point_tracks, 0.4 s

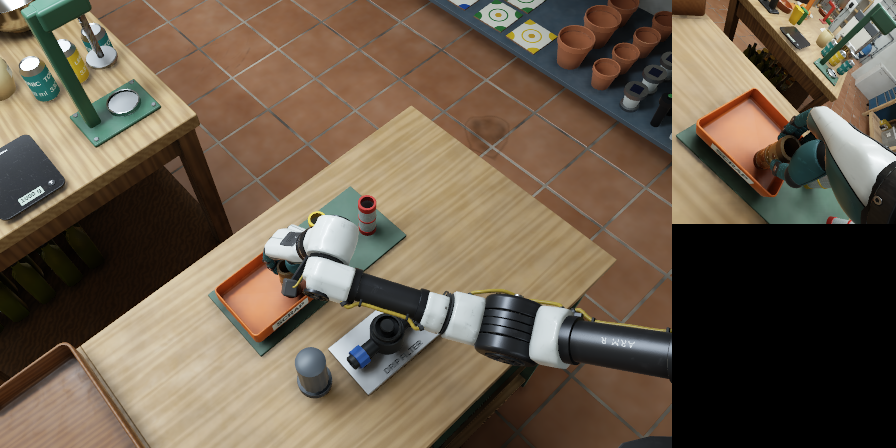R -94 95 1202, 3 54 84, -83 -46 32, 29, tips 16 27 124, 21 70 125, 4 71 125, -13 65 121, -28 67 109. Base. Camera 2012, -5 -53 -84
0: (280.5, 239.9, 1.101)
1: (297.1, 278.1, 1.194)
2: (276.8, 266.0, 1.210)
3: (0.016, 0.027, 0.124)
4: (0.021, 0.070, 0.125)
5: (0.004, 0.071, 0.125)
6: (-0.013, 0.065, 0.121)
7: (-0.028, 0.067, 0.109)
base: (0.000, 0.000, 0.000)

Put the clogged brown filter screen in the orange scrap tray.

0: (280.6, 240.5, 1.102)
1: (297.5, 278.9, 1.194)
2: (276.3, 266.3, 1.211)
3: (0.016, 0.024, 0.124)
4: (0.021, 0.073, 0.126)
5: (0.004, 0.073, 0.125)
6: (-0.013, 0.068, 0.121)
7: (-0.028, 0.070, 0.109)
